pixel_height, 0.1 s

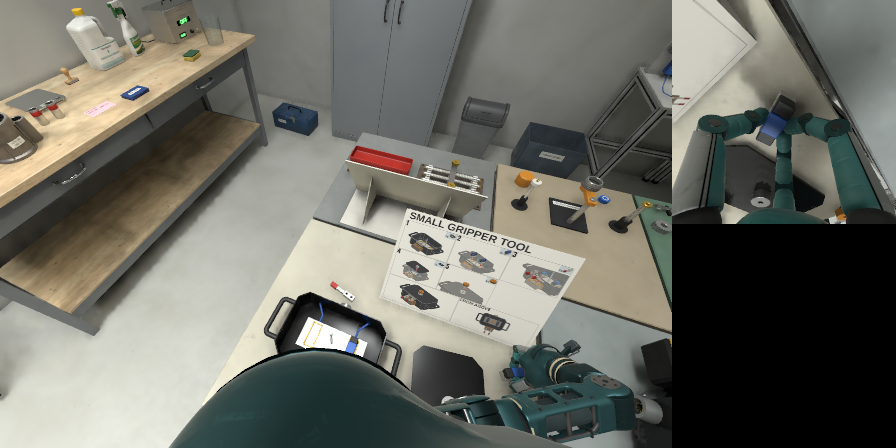R 461 791 126, 0 100 0, 2 0 -100, 13, tips 0 -28 152, 7 4 144, -7 4 144. Base. Head -12 52. Camera 824, 0 79 62, 100 0 0

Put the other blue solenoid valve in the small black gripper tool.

R519377039500500500487t500534482i480489485m520488484 B500500500 E499501
